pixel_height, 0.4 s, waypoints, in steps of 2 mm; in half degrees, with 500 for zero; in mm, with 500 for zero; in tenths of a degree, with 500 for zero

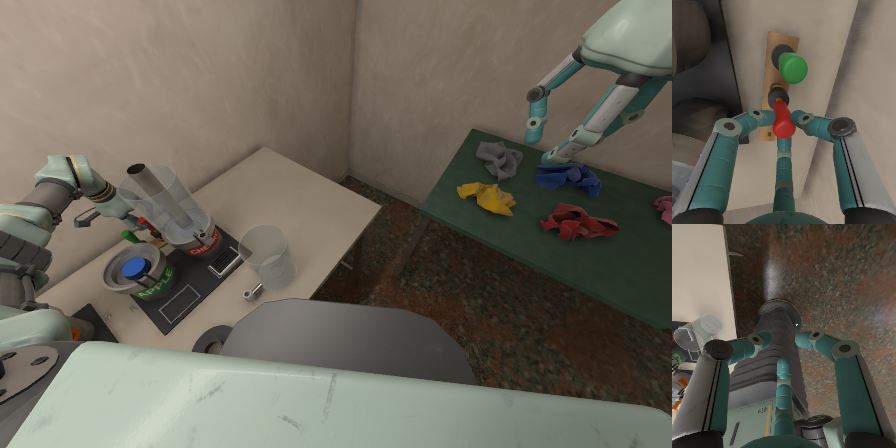R 287 176 257, 0 100 0, 50 0 -87, 32, tips 0 -24 147, 21 12 146, -21 12 146. L -631 587 439, -7 99 15, -99 -9 7, 19, tips 0 17 146, 16 -10 147, -15 -8 146. Base. Camera 1529, 0 81 59, 100 0 0

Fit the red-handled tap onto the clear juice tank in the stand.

R554143676500500500499i500500500m501501499 L121196523500500500485t500479489i475516483m523512485 B500500500
